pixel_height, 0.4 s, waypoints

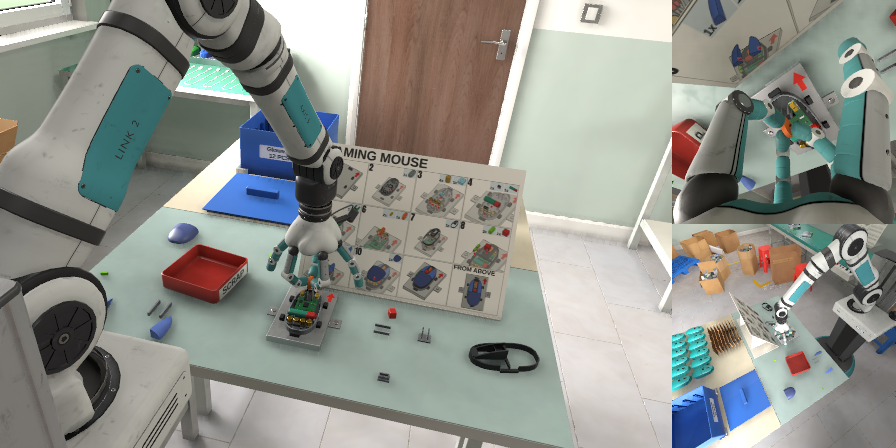R -9 602 814, 0 100 -1, -20 -1 -98, 13, tips 0 -12 131, 90 -29 145, 10 12 132, -10 11 132, -89 -29 145. Base. Camera 659, 3 50 87, 100 -7 0

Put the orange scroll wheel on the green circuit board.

R310284050500500500487t500502499i500500500m489499495r512497492l500500500 B500500500
